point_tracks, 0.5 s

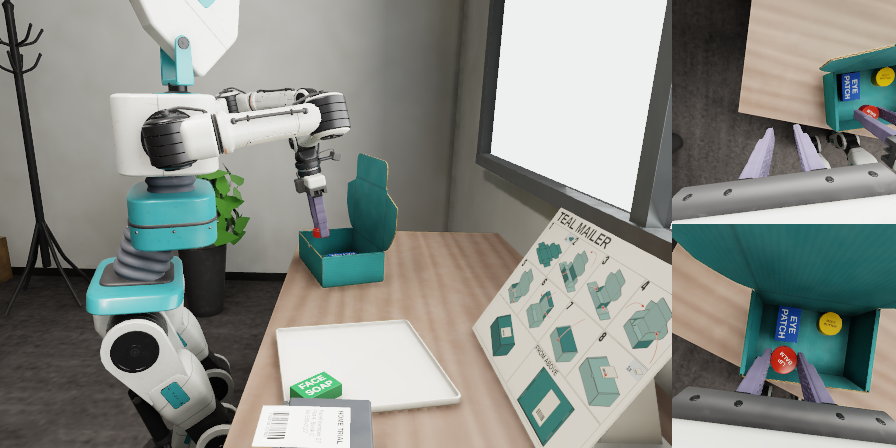R -41 17 1365, 18 93 31, 30 25 -92, 46. L -91 -135 1547, -1 97 26, 30 25 -92, 36. Base. Camera 1249, 1 -97 -26
0: (312.2, 188.6, 1.328)
1: (317.4, 226.2, 1.396)
2: (323.7, 232.3, 1.335)
10: (306.3, 143.0, 1.516)
11: (308.8, 182.3, 1.521)
12: (304.5, 179.4, 1.573)
base: (0.000, 0.000, 0.000)

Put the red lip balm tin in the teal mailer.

0: (311.9, 212.4, 1.345)
1: (317.2, 248.5, 1.411)
2: (323.2, 255.3, 1.353)
10: (306.3, 143.0, 1.517)
11: (308.9, 182.3, 1.522)
12: (304.5, 179.4, 1.573)
